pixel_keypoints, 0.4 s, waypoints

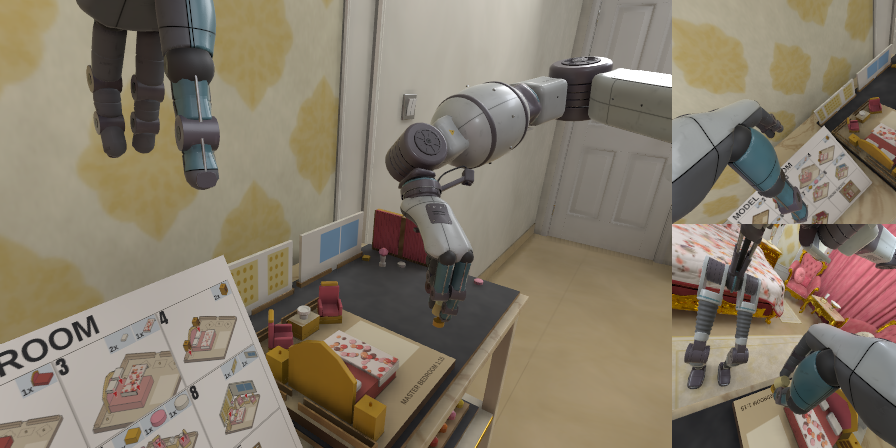R 165 127 664, -3 96 27, 13 28 -95, 7, tips 21 39 153, 24 76 154, 9 55 79. L -135 -60 325, -5 94 34, 65 28 -70, 119, tips 22 14 152, 30 -130 154, 6 -130 154. Base. Camera 1287, 5 -94 -34

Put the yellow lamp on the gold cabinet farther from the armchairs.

R557547312548668319553681324t501513497i502487496m500500500 L308130497363408499298366499 B500500500
